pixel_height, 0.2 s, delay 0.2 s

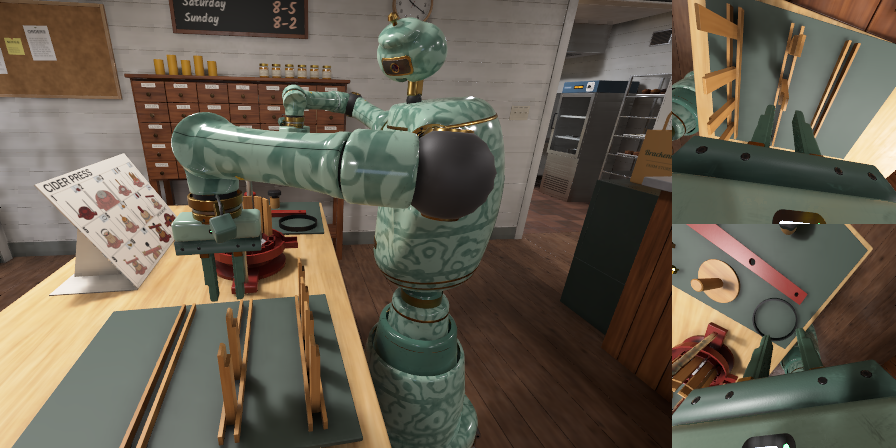R -142 212 1184, 0 100 -1, 60 1 80, 34. L -159 272 425, 1 100 0, -98 1 -18, 26. Base. Camera 442, 1 36 93, 100 -2 0

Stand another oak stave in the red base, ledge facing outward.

R294160230 L226294164499501500500 B500500500
